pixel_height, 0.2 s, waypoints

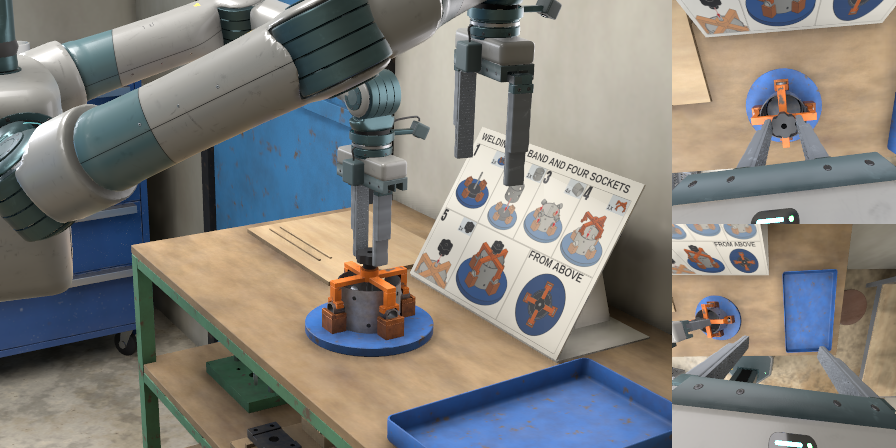R 199 389 1408, 0 100 0, 35 0 -94, 128. L 56 617 1685, 0 100 0, 54 0 -84, 44. Camera 751, 0 32 95, 100 0 0

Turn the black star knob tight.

R486161363 L369252135500617500490
